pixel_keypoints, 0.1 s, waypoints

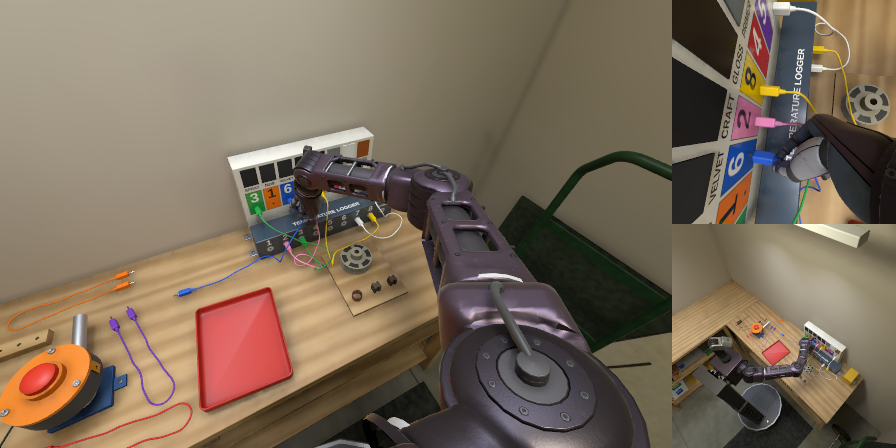R -113 -48 757, -74 19 65, 66 43 62, 0, tips 12 34 104, 14 48 105, 5 37 56, -8 34 51, -18 33 45. Base. Head -37 46. Camera 638, 1 -70 -71

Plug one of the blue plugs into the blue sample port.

R489455501454468498462475505t502509497i501491497m500500500r500500499l500500500 B500500500
